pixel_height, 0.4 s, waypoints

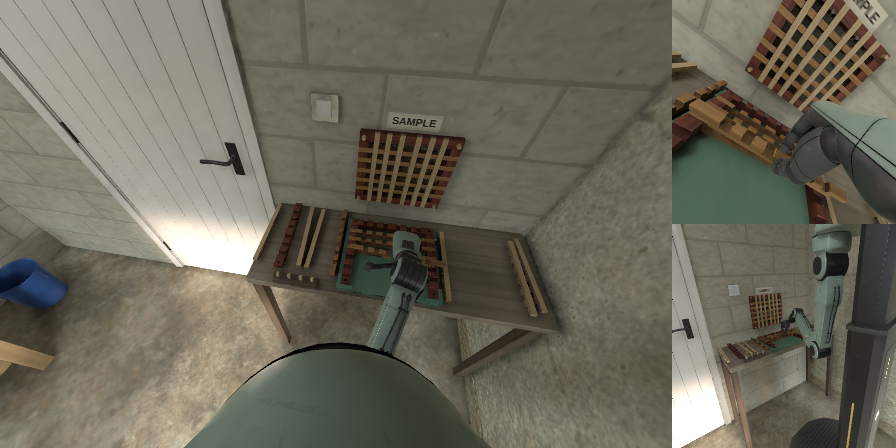R 203 710 480, 8 96 28, 27 -29 92, 2, tips 20 41 149, 21 71 150, 8 54 76, -13 51 68. Base. Head 1 49. Camera 796, 0 76 66, 100 0 0

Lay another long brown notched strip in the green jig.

R391255075501493501498t501511496i502489496m500500500r500500500 B500500500 E500501
